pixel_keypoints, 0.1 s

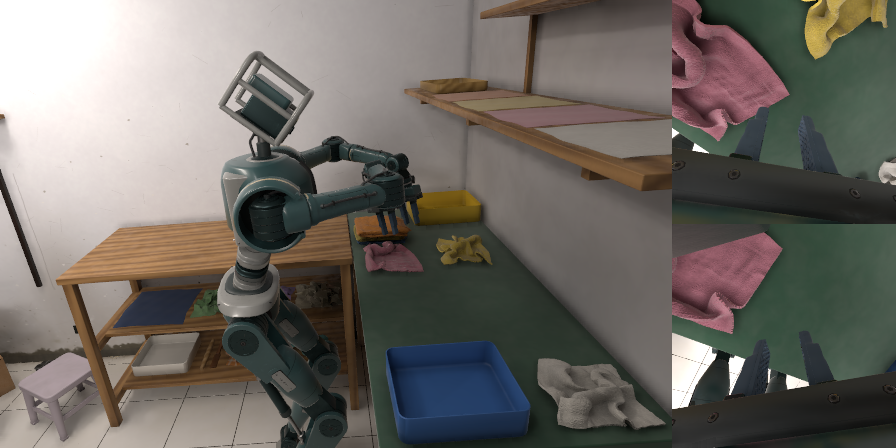R 181 23 1413, 26 95 17, 68 -6 -73, 34. L 268 -13 1497, 27 95 17, 68 -6 -73, 34. Base. Camera 723, -7 -93 -36

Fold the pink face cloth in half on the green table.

R543460503544510506556511504 L567450498580498499569499500
